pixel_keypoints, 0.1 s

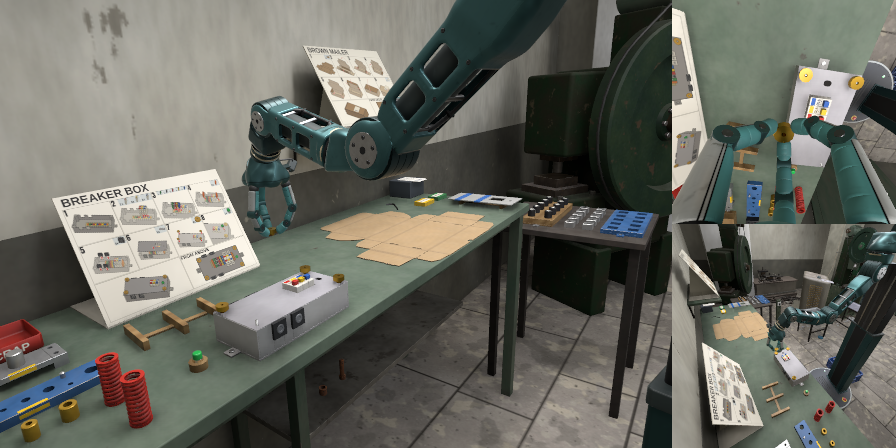R -139 7 953, 6 96 26, 48 20 -85, 19, tips 0 -18 152, 16 9 152, -16 9 153. Base. Camera 433, -6 -96 -27

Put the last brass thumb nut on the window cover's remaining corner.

R427431472430514466435518480t500507497i494496497m507493496 B500500500
